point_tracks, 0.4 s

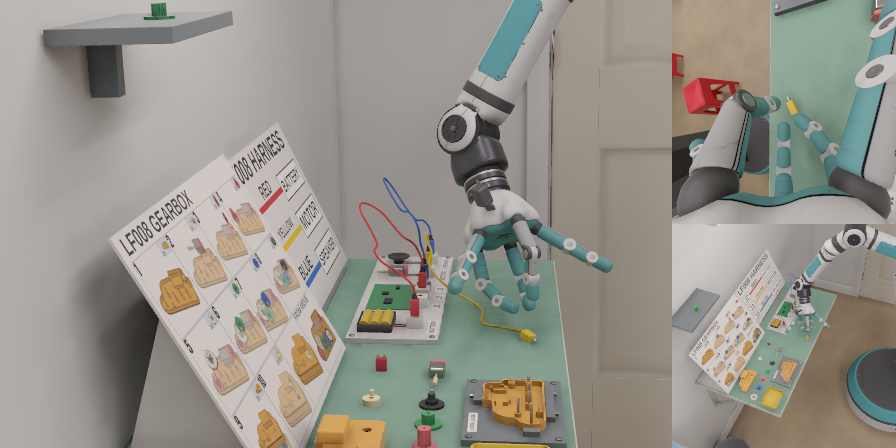R 250 96 1486, 25 89 -38, -26 44 86, 25, tips 0 -20 147, 113 -37 129, 12 16 147, -12 17 147, -112 -36 130. Camera 521, -4 -97 -24
0: (495.9, 215.4, 1.532)
1: (530.7, 288.9, 1.467)
2: (516.9, 302.0, 1.505)
3: (0.000, -0.020, 0.147)
4: (0.113, -0.037, 0.129)
5: (0.012, 0.016, 0.147)
6: (-0.012, 0.017, 0.147)
7: (-0.112, -0.036, 0.130)

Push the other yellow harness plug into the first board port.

0: (496.2, 222.8, 1.535)
1: (529.4, 296.7, 1.470)
2: (516.5, 309.4, 1.508)
4: (0.114, -0.037, 0.129)
7: (-0.113, -0.036, 0.129)
